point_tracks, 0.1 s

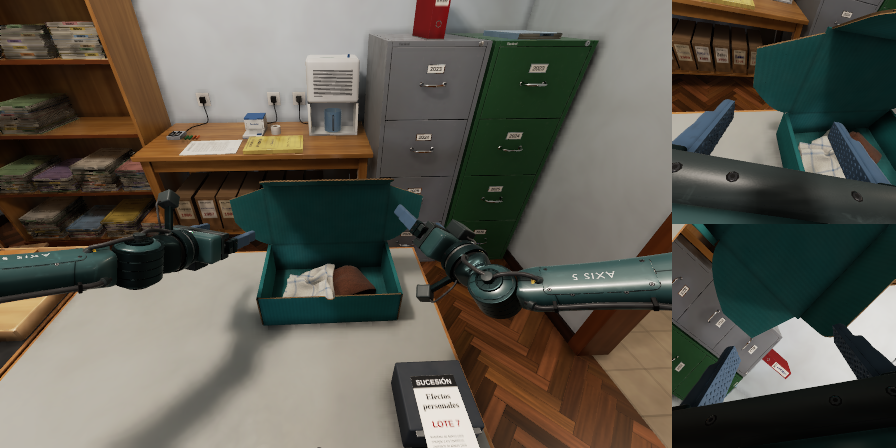R 170 -6 591, -28 -49 82, -82 -32 -47, 99. L -231 18 620, 26 -18 95, 96 14 -23, 100. Base. Head -3 36. Camera 594, 0 -81 -58
0: (456.2, 254.6, 0.492)
1: (439.0, 229.1, 0.619)
2: (398.0, 209.9, 0.563)
10: (183.3, 246.0, 0.506)
11: (251.3, 235.9, 0.605)
12: (201.5, 227.6, 0.634)
base: (0.000, 0.000, 0.000)
head: (-0.050, 0.621)

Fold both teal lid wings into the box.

0: (462.9, 250.9, 0.506)
1: (444.0, 223.1, 0.630)
2: (400.9, 212.7, 0.577)
10: (181.6, 240.1, 0.526)
11: (250.4, 226.1, 0.615)
12: (204.4, 215.2, 0.651)
